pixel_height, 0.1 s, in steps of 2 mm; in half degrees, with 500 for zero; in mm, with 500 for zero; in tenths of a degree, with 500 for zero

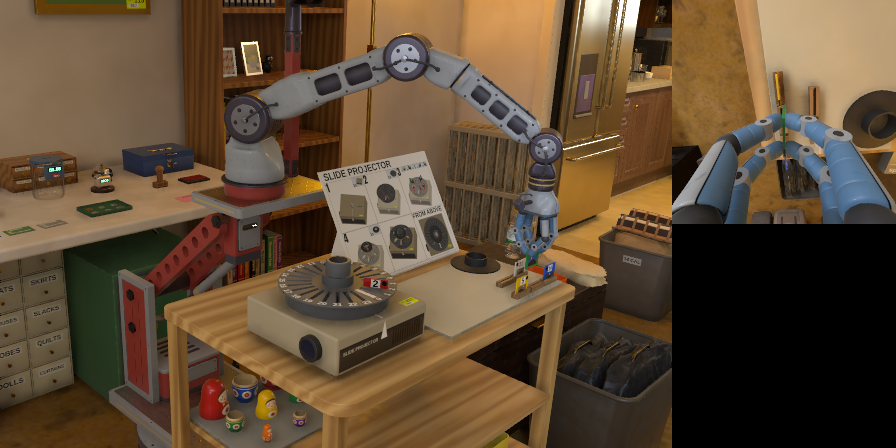R 495 584 1659, 0 100 0, -66 0 75, 0, tips 19 -7 146, 18 7 146, -18 7 146, -18 -7 146. Base. Camera 1542, 1 31 95, 100 -3 0

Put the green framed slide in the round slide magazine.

R516235499499535502500t500509495i500485493m500484493r500517492 B500500500
